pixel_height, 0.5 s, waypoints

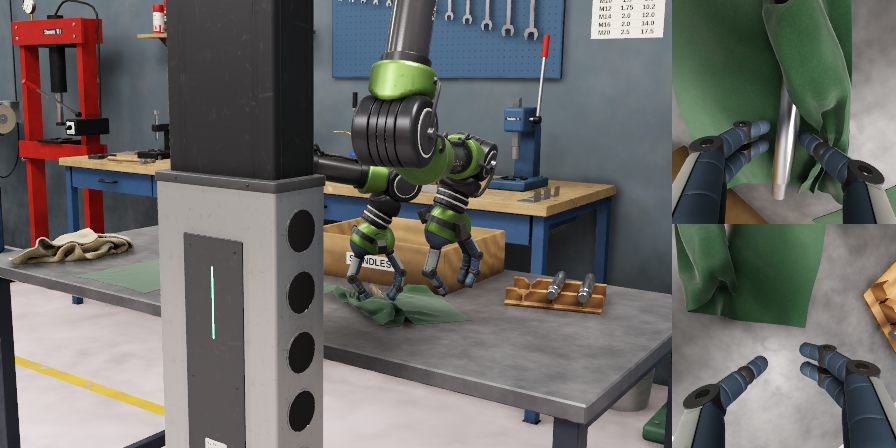R 218 372 1503, 17 96 22, 83 -26 50, 34, tips 0 -26 145, 12 25 147, -12 25 147. L 90 438 1671, 14 99 2, -98 14 -12, 32, tips 0 26 145, 12 -23 146, -12 -23 146. Base. Camera 458, 0 17 99, 100 0 0

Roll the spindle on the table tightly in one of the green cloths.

R453282087500500500501t500500500i500500500m500500500 L378293020500500500492t500499500i500507500m500507500 B500500500
